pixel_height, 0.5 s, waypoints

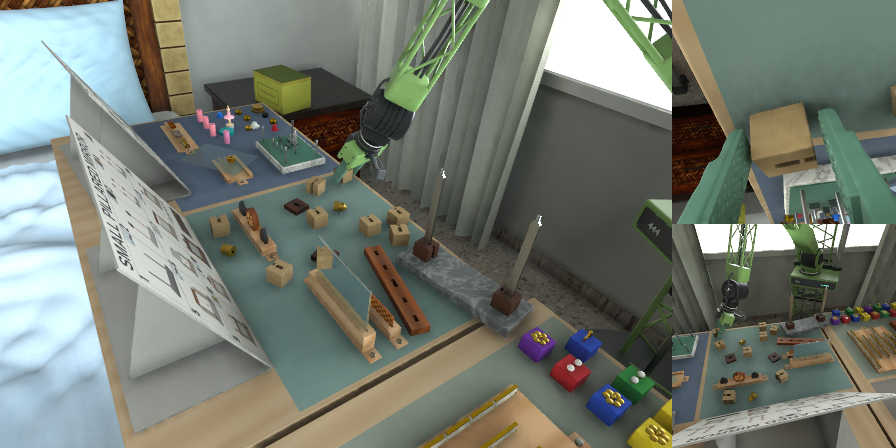R 45 573 997, -36 86 37, -72 0 -69, 49. Base. Camera 585, 3 59 81, 100 -4 0

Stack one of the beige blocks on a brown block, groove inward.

R343175012500500500452 B500500500
